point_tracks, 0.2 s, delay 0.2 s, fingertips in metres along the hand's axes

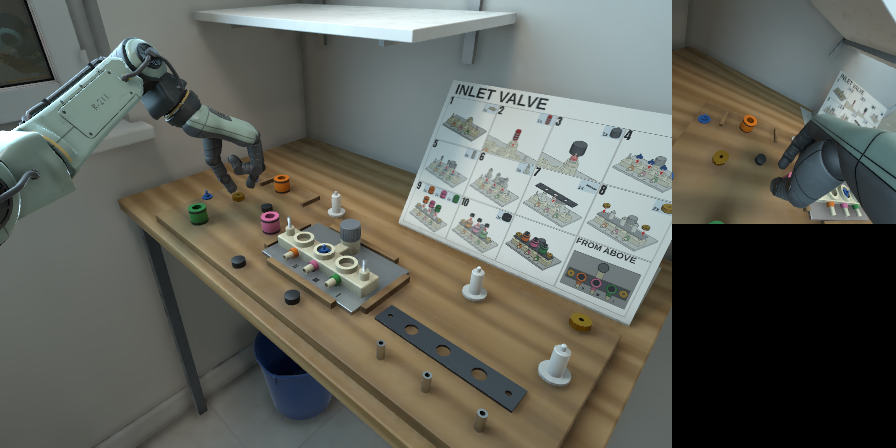R -184 -81 801, 6 84 53, 93 -24 28, 6, tips 20 38 149, 21 74 150, 8 52 90, -13 48 79. Base. Camera 448, -2 -86 -52
0: (227.6, 120.7, 0.737)
1: (233.0, 182.8, 0.798)
2: (246.6, 179.8, 0.805)
3 thumb: (0.020, 0.038, 0.149)
4 index: (0.021, 0.074, 0.150)
5 middle: (0.008, 0.052, 0.090)
6 ring: (-0.013, 0.048, 0.079)
base: (0.000, 0.000, 0.000)

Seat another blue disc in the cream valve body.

0: (204.2, 113.8, 0.796)
1: (209.3, 172.3, 0.855)
2: (222.1, 170.0, 0.863)
4 index: (0.021, 0.075, 0.150)
